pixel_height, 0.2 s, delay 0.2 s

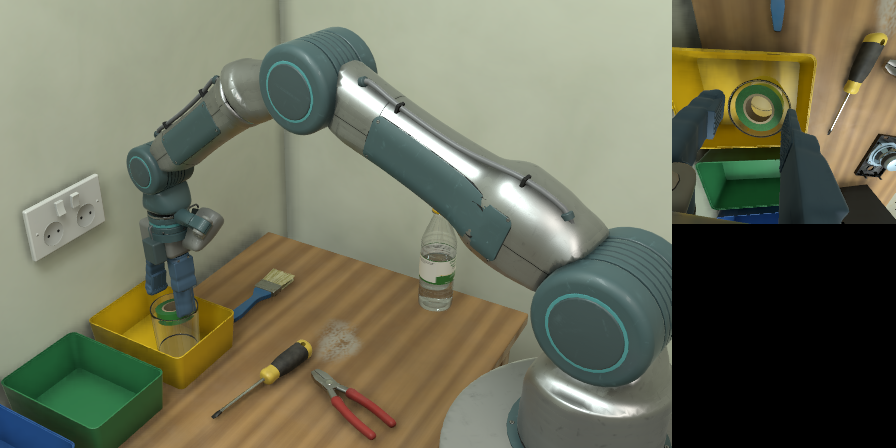R -248 788 1106, 6 100 -6, 70 -8 -71, 69. Camera 900, 0 50 87, 100 0 0

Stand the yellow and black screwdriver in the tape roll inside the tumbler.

R183306112500500500504
